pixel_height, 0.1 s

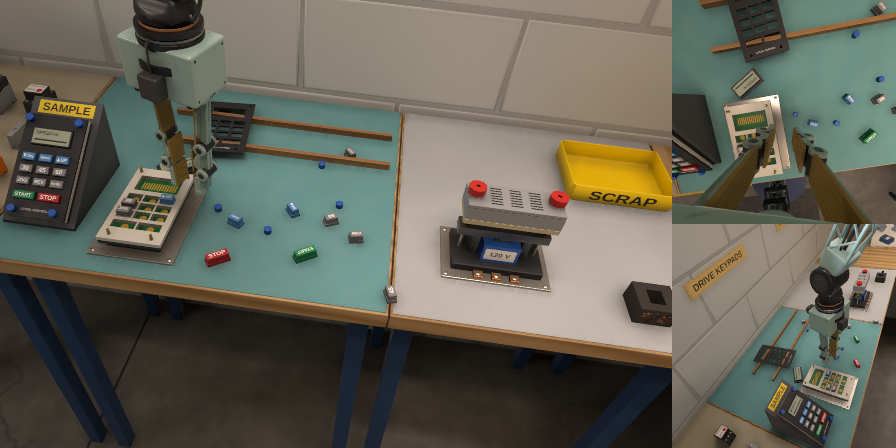R -203 573 687, -2 100 0, 91 2 -42, 33. Camera 669, 5 70 71, 100 -6 0

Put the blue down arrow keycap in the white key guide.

R226172096500526498500
